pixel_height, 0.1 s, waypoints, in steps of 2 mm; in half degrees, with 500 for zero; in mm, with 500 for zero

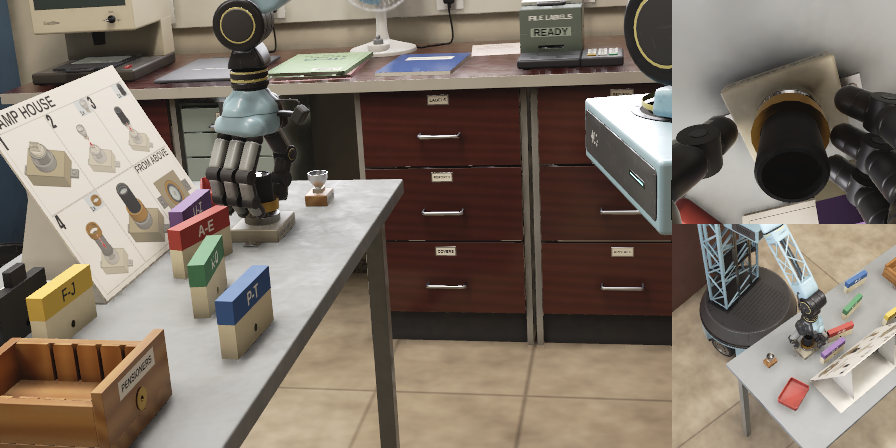R -158 475 1728, 0 100 0, -58 0 -82, 70, tips 0 -47 176, 30 45 178, 0 46 178, -30 45 178. Camera 1337, -2 29 96, 100 8 0

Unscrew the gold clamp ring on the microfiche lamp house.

R261195431500593500499t500499500i500500500m500499500r500500500
